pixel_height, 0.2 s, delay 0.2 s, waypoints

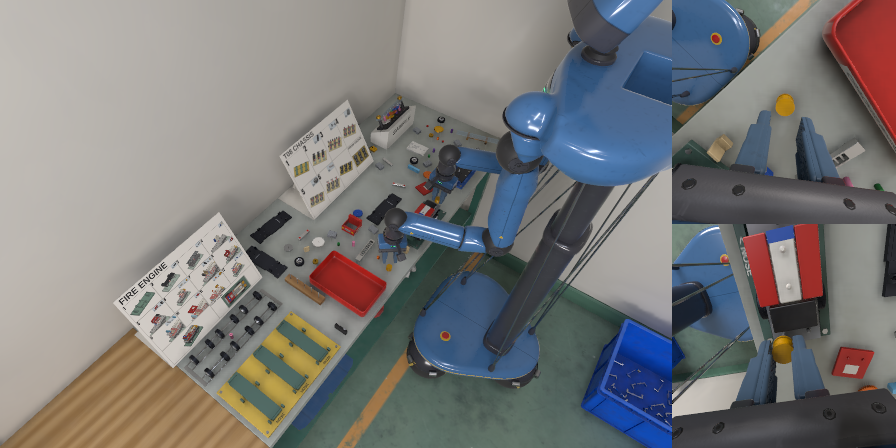R 395 1343 1200, 0 100 0, -80 0 61, 20. L 193 1389 950, 0 100 0, -100 0 -5, 29. Base. Camera 1444, 0 78 62, 100 0 0

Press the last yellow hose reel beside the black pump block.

R437201081500499500480 L388263019500500500471 B500501500
